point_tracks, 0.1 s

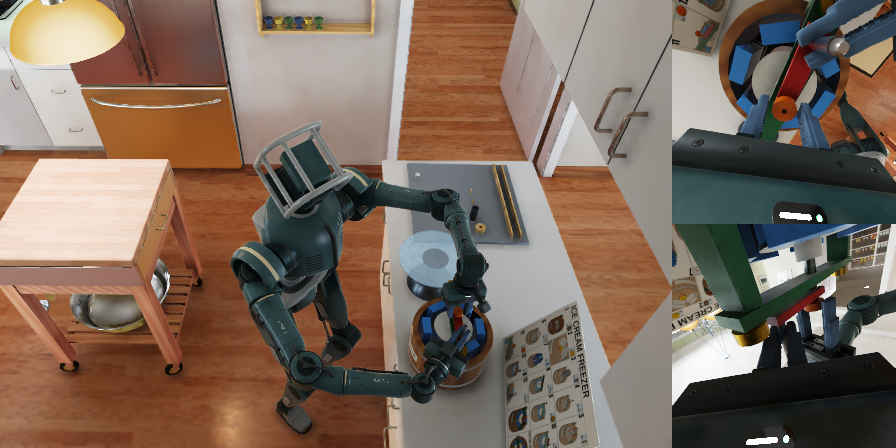R 353 301 1431, 63 -57 53, -78 -46 43, 9. L 350 251 1485, 1 69 73, -98 14 -12, 39. Base. Camera 1507, 0 -68 -73
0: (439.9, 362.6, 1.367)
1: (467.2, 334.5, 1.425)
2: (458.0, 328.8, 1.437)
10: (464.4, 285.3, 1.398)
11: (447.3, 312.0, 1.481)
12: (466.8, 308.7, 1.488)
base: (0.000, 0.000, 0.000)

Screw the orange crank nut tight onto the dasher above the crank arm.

0: (439.8, 362.5, 1.368)
1: (466.6, 334.2, 1.426)
2: (458.3, 329.0, 1.437)
10: (464.3, 285.5, 1.397)
11: (449.8, 315.8, 1.473)
12: (464.2, 305.3, 1.497)
